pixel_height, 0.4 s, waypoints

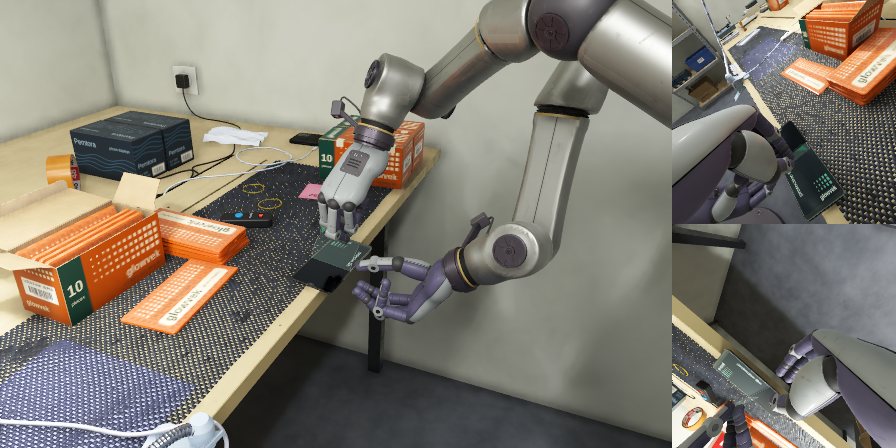R 43 472 744, -94 -3 35, 0 100 9, 26, tips 17 30 137, 24 73 138, 6 73 138, -11 31 88. L 6 415 793, -1 98 20, 54 -16 83, 0, tips 16 -46 136, 23 -57 137, 6 -56 136, -11 -28 71. Camera 469, 0 45 89, 100 0 0

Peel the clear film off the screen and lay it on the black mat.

R355281000493509508501t500500500i500500500m500500500r500500500 L340232053500500500500t501468483i498522488m500514491r500500500
